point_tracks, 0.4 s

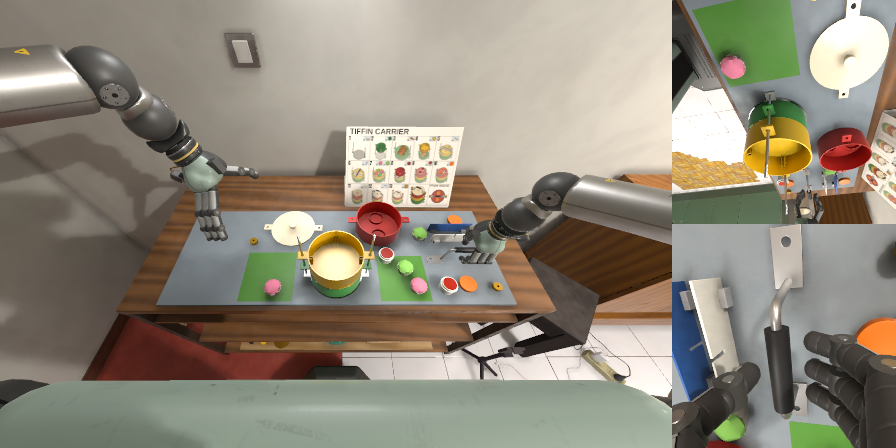R 415 81 714, 0 44 90, -1 90 -44, 34, tips 0 -28 145, 23 24 147, 0 24 147, -23 24 147. L -236 -45 561, 37 60 71, 25 -80 55, 126, tips 0 98 129, 23 -97 132, 0 -97 132, -23 -97 132. Base. Head 0 52. Camera 696, 0 -61 -79
0: (490.9, 233.7, 0.607)
1: (465.3, 240.8, 0.726)
2: (469.6, 257.1, 0.703)
3: (0.000, -0.028, 0.145)
4: (0.023, 0.024, 0.147)
5: (0.000, 0.024, 0.147)
6: (-0.023, 0.024, 0.147)
10: (200.4, 166.8, 0.476)
11: (252.2, 183.7, 0.601)
12: (223.6, 228.8, 0.521)
13: (0.000, 0.098, 0.129)
14: (0.023, -0.097, 0.132)
15: (0.000, -0.097, 0.132)
16: (-0.023, -0.097, 0.132)
base: (0.000, 0.000, 0.000)
head: (-0.001, 0.907)

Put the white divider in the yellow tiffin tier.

0: (492.3, 232.2, 0.601)
1: (466.3, 239.4, 0.722)
2: (470.7, 256.4, 0.697)
4: (0.023, 0.026, 0.147)
5: (0.000, 0.026, 0.147)
6: (-0.023, 0.026, 0.147)
10: (200.3, 166.8, 0.476)
11: (252.1, 183.7, 0.601)
12: (223.5, 228.8, 0.521)
14: (0.023, -0.096, 0.132)
16: (-0.023, -0.098, 0.131)
head: (0.001, 0.907)
